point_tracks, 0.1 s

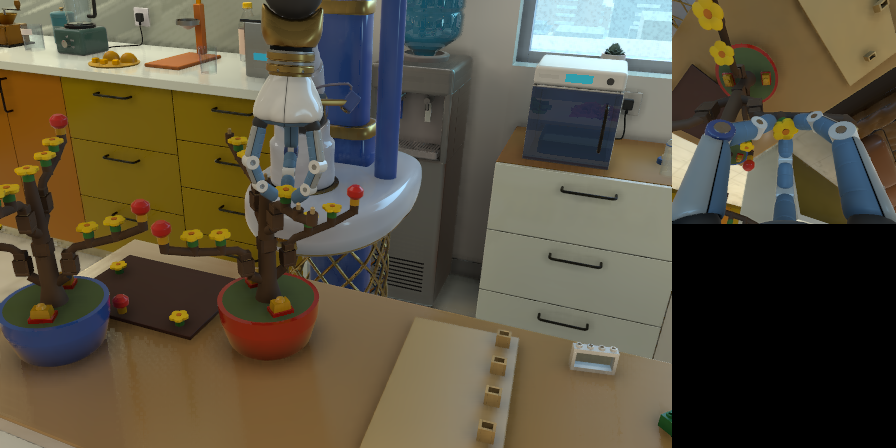R -67 -45 811, -6 95 31, -4 30 -95, 22, tips 0 -19 144, 17 11 146, -15 11 144. Base. Camera 585, 1 -91 -42
0: (288.2, 96.7, 0.775)
1: (286.4, 184.9, 0.831)
2: (282.5, 192.9, 0.791)
3: (0.000, -0.019, 0.144)
4: (0.017, 0.011, 0.146)
5: (-0.015, 0.011, 0.144)
base: (0.000, 0.000, 0.000)

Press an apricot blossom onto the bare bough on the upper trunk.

0: (288.0, 101.3, 0.774)
1: (285.8, 190.2, 0.825)
2: (283.3, 195.8, 0.799)
3: (0.000, 0.004, 0.132)
4: (-0.015, -0.009, 0.122)
5: (0.014, -0.007, 0.123)
